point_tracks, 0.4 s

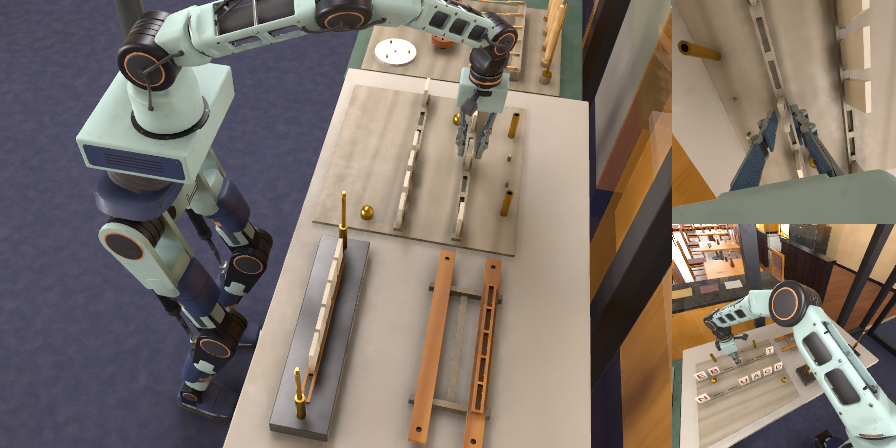R 292 -167 1526, -1 66 75, -98 -17 14, 26. Base. Camera 1145, 0 -63 -77
0: (479.0, 102.0, 1.436)
1: (480.7, 147.6, 1.522)
2: (459.4, 144.3, 1.529)
base: (0.000, 0.000, 0.000)

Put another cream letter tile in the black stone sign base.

0: (479.0, 101.9, 1.436)
1: (474.7, 146.6, 1.524)
2: (465.4, 145.2, 1.527)
